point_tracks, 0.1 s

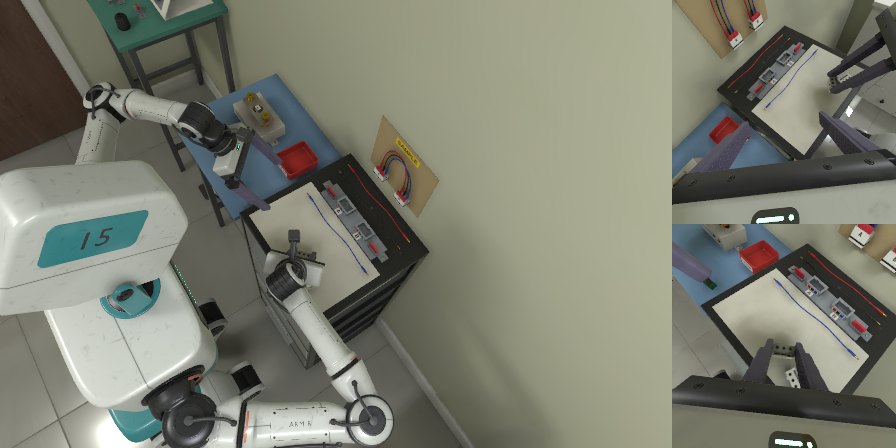R -84 79 1137, 7 -15 99, 96 26 -3, 39. L -169 -105 1128, 50 45 74, -16 89 -43, 128. Base. Camera 1128, 8 -42 -90
0: (295.2, 264.6, 1.019)
1: (291.6, 250.5, 1.138)
2: (313.7, 256.5, 1.136)
10: (238.5, 155.6, 1.039)
11: (262.7, 207.1, 1.096)
12: (275.6, 158.2, 1.160)
base: (0.000, 0.000, 0.000)

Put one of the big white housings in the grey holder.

0: (299.9, 251.0, 1.024)
1: (301.0, 238.8, 1.144)
2: (318.7, 245.9, 1.140)
10: (238.5, 155.5, 1.039)
11: (262.7, 207.0, 1.097)
12: (275.6, 158.1, 1.160)
